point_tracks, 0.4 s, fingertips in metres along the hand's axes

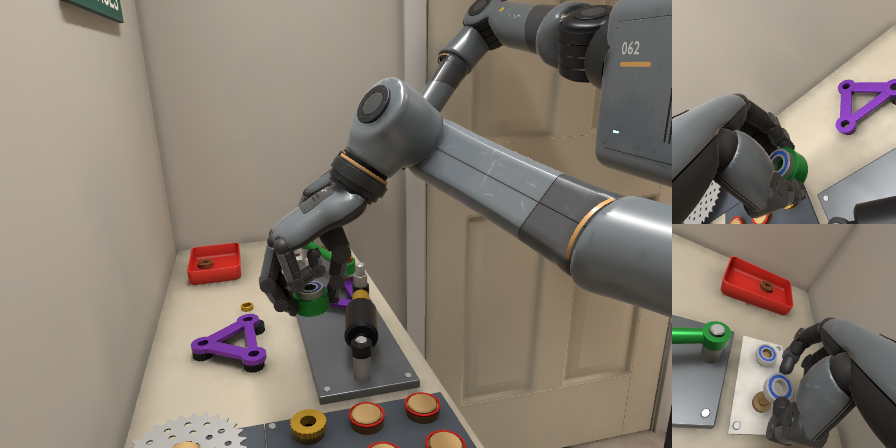R -28 8 1065, 3 98 19, -98 -1 19, 14, tips 17 25 108, 26 66 109, 6 44 69, -13 41 62. L -32 83 580, 6 95 31, 97 -12 19, 32, tips 17 -20 123, 25 -68 125, 6 -68 125, -14 -43 56. Base. Camera 395, -5 -95 -31
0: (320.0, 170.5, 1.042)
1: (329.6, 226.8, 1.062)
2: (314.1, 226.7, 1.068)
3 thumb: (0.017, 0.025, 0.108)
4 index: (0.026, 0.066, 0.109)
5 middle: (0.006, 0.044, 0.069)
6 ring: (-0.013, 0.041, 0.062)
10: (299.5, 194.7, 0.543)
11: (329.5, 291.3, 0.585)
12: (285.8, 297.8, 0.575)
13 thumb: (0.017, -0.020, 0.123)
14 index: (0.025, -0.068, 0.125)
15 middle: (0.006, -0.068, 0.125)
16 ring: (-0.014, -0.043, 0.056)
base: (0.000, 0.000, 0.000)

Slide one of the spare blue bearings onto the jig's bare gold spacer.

0: (317.6, 147.3, 0.995)
1: (324.6, 206.6, 1.017)
2: (314.9, 206.7, 1.020)
3 thumb: (0.019, 0.035, 0.104)
4 index: (0.025, 0.054, 0.104)
5 middle: (0.006, 0.044, 0.067)
6 ring: (-0.013, 0.042, 0.059)
10: (300.2, 194.2, 0.543)
11: (323.9, 291.8, 0.583)
12: (292.7, 296.4, 0.576)
13 thumb: (0.024, -0.066, 0.104)
14 index: (0.023, -0.042, 0.115)
15 middle: (0.006, -0.043, 0.112)
16 ring: (-0.013, -0.042, 0.057)
base: (0.000, 0.000, -0.001)
